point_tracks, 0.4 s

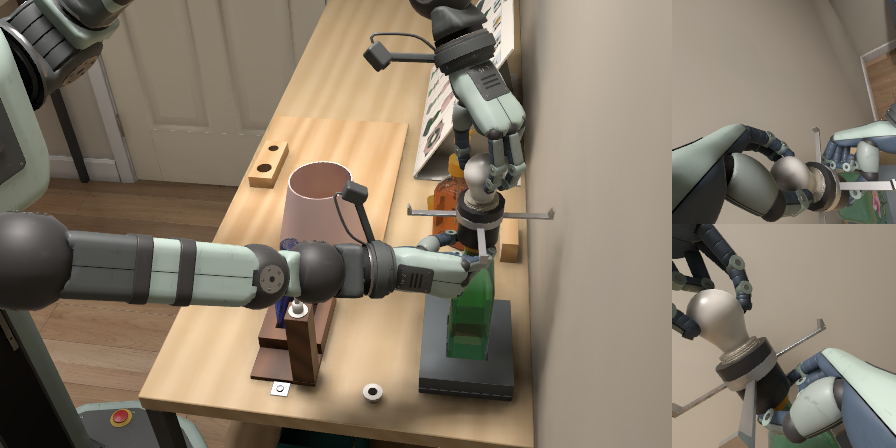R 165 23 830, 67 -33 67, 74 41 -54, 15, tips 13 20 104, 12 58 105, 6 38 52, -9 37 46. L 159 -57 766, 6 77 64, -53 -52 67, 36, tips 13 -15 104, 20 -62 105, 5 -65 105, -8 -35 48. Base. Camera 1545, -5 -77 -64
0: (414.2, 281.4, 0.750)
1: (461.4, 236.1, 0.840)
2: (486.5, 248.7, 0.821)
3: (0.013, 0.020, 0.104)
4: (0.012, 0.058, 0.105)
5: (0.006, 0.038, 0.052)
6: (-0.009, 0.037, 0.046)
10: (489.0, 71.8, 0.690)
11: (463.1, 159.3, 0.785)
12: (497.1, 183.2, 0.747)
13: (0.013, -0.015, 0.104)
14: (0.020, -0.062, 0.105)
15: (0.005, -0.065, 0.105)
16: (-0.008, -0.035, 0.048)
base: (0.000, 0.000, 0.000)

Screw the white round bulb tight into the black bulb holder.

0: (413.3, 281.6, 0.751)
1: (465.7, 238.8, 0.836)
2: (480.1, 246.0, 0.825)
3: (0.017, 0.057, 0.087)
4: (0.020, 0.023, 0.087)
6: (-0.009, 0.037, 0.047)
10: (489.3, 69.3, 0.689)
11: (469.0, 159.7, 0.780)
12: (490.9, 178.4, 0.751)
13: (0.012, -0.038, 0.098)
14: (0.019, -0.053, 0.103)
15: (0.005, -0.053, 0.101)
16: (-0.009, -0.036, 0.047)
